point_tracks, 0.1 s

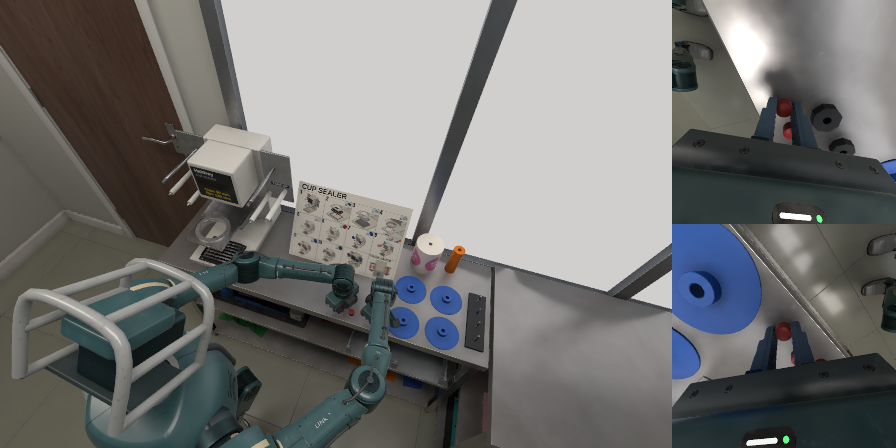R 135 327 1145, -2 65 76, -74 50 -44, 20. L 19 294 1169, -2 65 76, 75 -50 44, 20. Base. Camera 1077, 3 -64 -76
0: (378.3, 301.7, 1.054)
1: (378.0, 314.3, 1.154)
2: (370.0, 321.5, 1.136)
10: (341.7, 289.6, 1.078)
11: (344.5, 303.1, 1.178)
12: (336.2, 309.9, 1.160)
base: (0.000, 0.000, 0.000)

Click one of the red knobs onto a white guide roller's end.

0: (378.3, 301.7, 1.054)
1: (376.0, 316.0, 1.150)
2: (372.0, 319.7, 1.141)
10: (341.8, 289.7, 1.078)
11: (342.5, 304.8, 1.174)
12: (338.3, 308.3, 1.165)
